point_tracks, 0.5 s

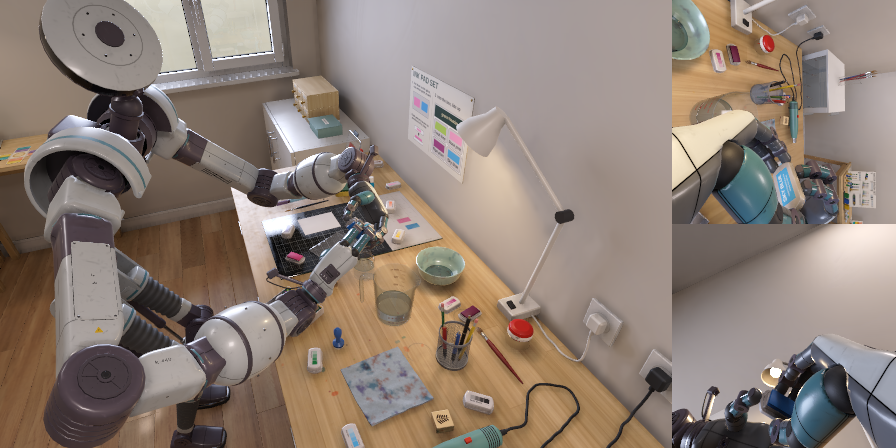R 49 23 1063, 44 -54 72, 58 -43 -69, 30, tips 22 34 152, 34 84 154, 9 85 154. L 60 10 1081, -41 51 -76, -68 -73 -12, 62, tips 22 -16 153, 34 -98 155, 9 -98 155. Base. Camera 935, -5 -82 -57
0: (333.4, 261.0, 0.977)
1: (348.6, 236.3, 1.080)
2: (360.9, 228.0, 1.046)
3: (0.022, 0.034, 0.152)
4: (0.034, 0.084, 0.154)
5: (0.009, 0.085, 0.154)
10: (374.4, 204.7, 1.172)
11: (347.8, 215.2, 1.076)
12: (369.1, 238.4, 1.086)
13: (0.022, -0.016, 0.153)
14: (0.034, -0.098, 0.155)
15: (0.009, -0.098, 0.155)
base: (0.000, 0.000, 0.000)

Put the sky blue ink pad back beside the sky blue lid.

0: (331.4, 263.6, 0.970)
1: (348.6, 237.3, 1.068)
2: (357.3, 231.4, 1.044)
3: (0.023, 0.044, 0.150)
4: (0.033, 0.078, 0.153)
5: (0.009, 0.080, 0.152)
10: (375.6, 203.0, 1.179)
11: (347.6, 211.5, 1.082)
12: (372.1, 238.2, 1.094)
13: (0.022, -0.008, 0.153)
14: (0.033, -0.107, 0.155)
15: (0.009, -0.107, 0.155)
